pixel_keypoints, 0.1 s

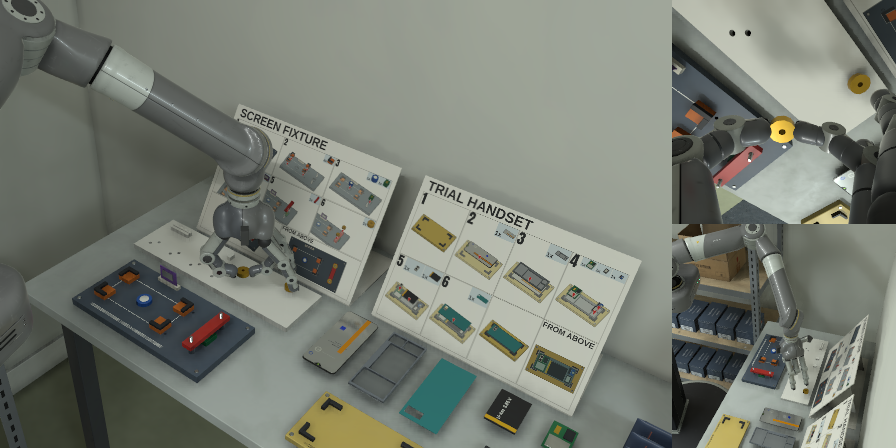R -180 98 1365, -8 81 58, 99 -1 15, 20, tips 0 -24 158, 30 95 176, 0 19 160, -30 95 176. Base. Camera 964, 8 -81 -58

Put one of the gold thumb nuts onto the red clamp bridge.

R402507485396585484408580487t500503499i500500500m500494498r500500500 B500500500
